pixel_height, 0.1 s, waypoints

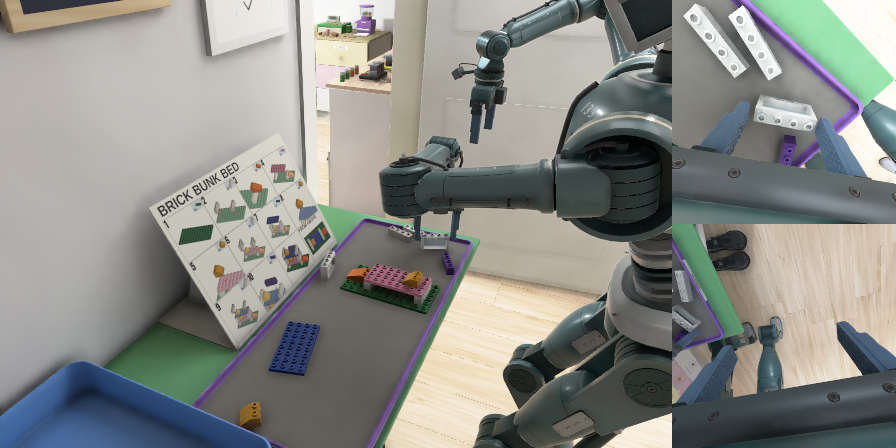R 363 445 1265, 0 100 0, 50 0 86, 110. L 227 626 1061, 1 100 1, 100 -1 -2, 73. Base. Camera 675, 0 49 87, 100 1 0

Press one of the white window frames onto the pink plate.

R481130229 L434238037500500500500 B500499500
